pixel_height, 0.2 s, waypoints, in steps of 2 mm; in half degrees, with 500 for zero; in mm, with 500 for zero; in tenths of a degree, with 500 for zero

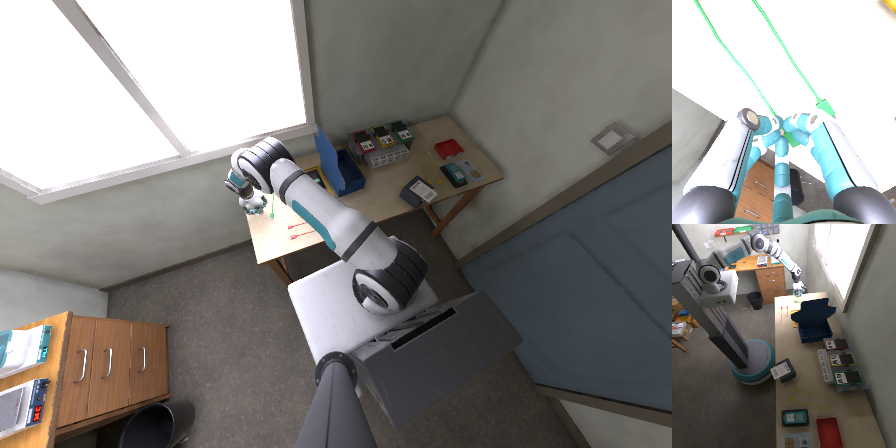R -372 924 568, -1 99 13, 5 13 -99, 16, tips 0 -14 145, 12 -4 143, 13 12 145, -12 12 145, -12 -4 143. Base. Camera 1824, 0 89 46, 100 0 0

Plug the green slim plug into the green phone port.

R256205460497516500485t500500499i500500500m495499498r505499498l499500500 B500500500
